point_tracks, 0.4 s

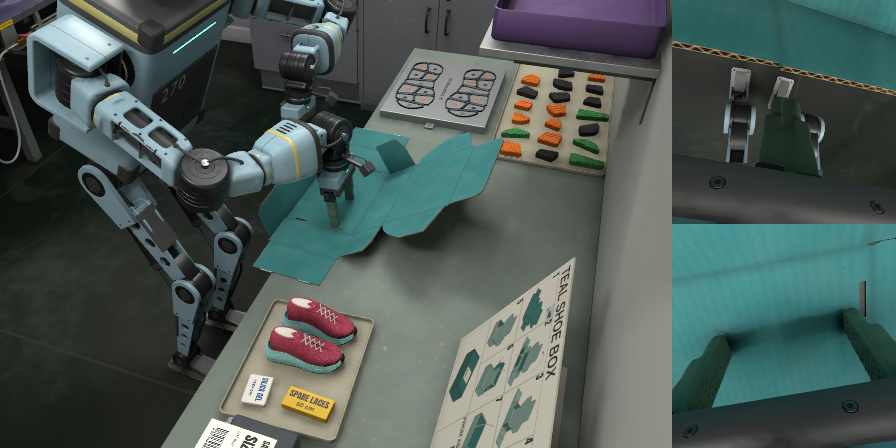R 15 -38 1480, 12 77 62, -34 62 -71, 91. L -94 -203 1631, -1 86 52, -36 48 -80, 0. Base. Camera 1751, -3 -76 -65
0: (335.0, 164.1, 1.405)
1: (349.0, 192.8, 1.519)
2: (333.2, 221.3, 1.441)
10: (297.5, 100.1, 1.569)
11: (297.0, 146.1, 1.623)
12: (300.1, 143.1, 1.639)
base: (0.000, 0.000, 0.000)

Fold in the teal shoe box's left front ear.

0: (334.3, 167.6, 1.412)
1: (347.8, 195.7, 1.526)
2: (331.9, 224.4, 1.448)
10: (303.0, 102.7, 1.613)
11: (299.4, 146.9, 1.668)
12: (302.3, 144.1, 1.684)
